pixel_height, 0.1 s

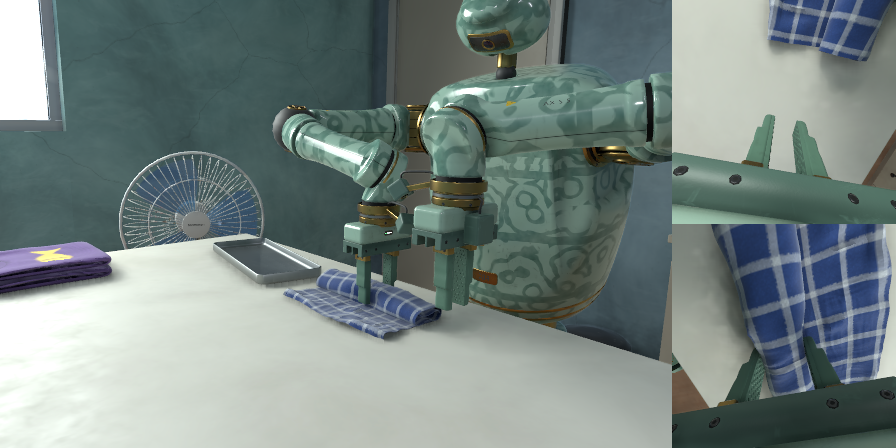R 72 271 848, 0 100 0, -78 0 -62, 44. L 152 212 649, 0 100 0, 78 0 62, 22. Base. Camera 288, 0 18 98, 100 -1 0

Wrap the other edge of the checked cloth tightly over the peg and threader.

R376293016500500500515 L451296076 B500500500
